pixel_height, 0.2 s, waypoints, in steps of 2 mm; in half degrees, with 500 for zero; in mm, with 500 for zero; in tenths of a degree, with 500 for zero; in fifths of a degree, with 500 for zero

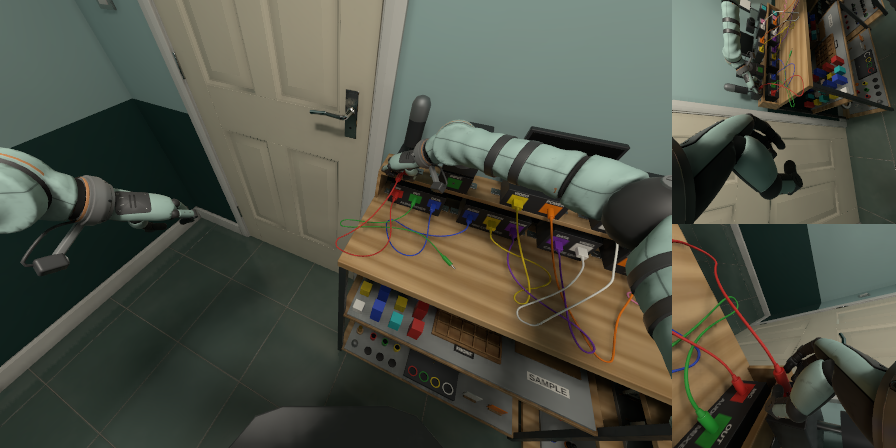R 172 425 542, 18 90 40, -91 0 40, 10, tips 15 23 91, 15 56 92, 6 36 63. L -292 340 297, -17 90 40, -93 -1 -37, 10, tips 14 -23 90, 15 -56 91, 6 -37 62. Base. Head 0 41. Camera 1366, 0 75 66, 100 0 0

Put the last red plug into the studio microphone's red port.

R397181469500503500495t500504500i500495500m500500500 L174224513500500500501t500500500i500500500m500500500 B500500500
